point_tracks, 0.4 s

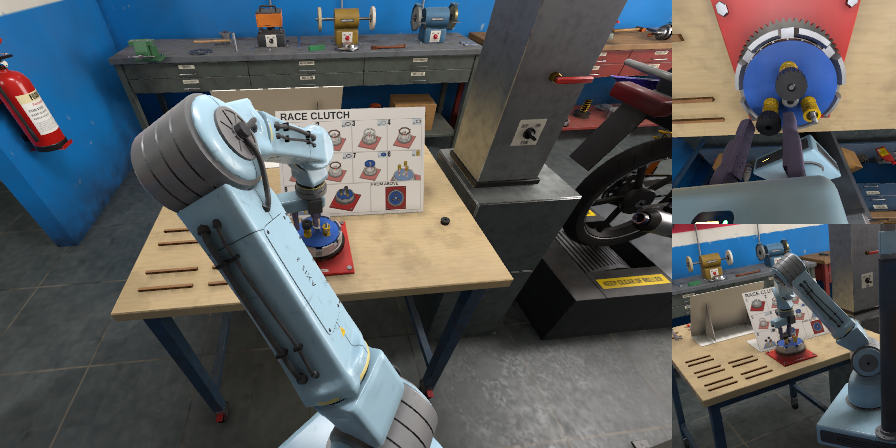R -55 -5 756, 0 74 67, 96 -18 19, 34. Head -40 42. Camera 610, 0 -74 -67
0: (309.4, 179.2, 0.675)
1: (301.2, 222.9, 0.750)
2: (323.3, 218.8, 0.761)
head: (-0.700, 0.732)

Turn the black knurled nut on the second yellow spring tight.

0: (305.4, 176.4, 0.682)
1: (304.1, 225.0, 0.744)
2: (312.6, 211.0, 0.782)
head: (-0.697, 0.733)
